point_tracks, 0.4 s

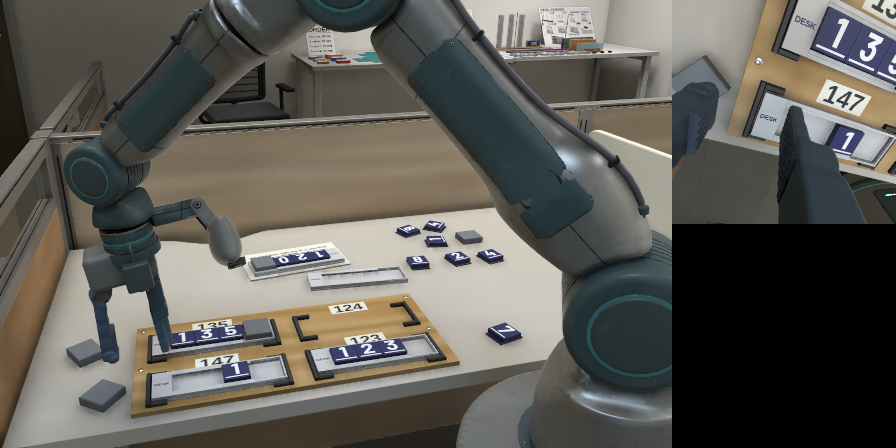R -239 157 830, 13 91 40, 94 -24 26, 53. Base. Camera 532, 0 -93 -38
0: (135.2, 261.1, 0.782)
1: (130.6, 347.2, 0.821)
2: (184.8, 331.5, 0.839)
base: (0.000, 0.000, 0.000)

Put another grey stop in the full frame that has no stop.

0: (94.8, 277.6, 0.772)
1: (96.2, 368.2, 0.803)
2: (139.1, 336.7, 0.855)
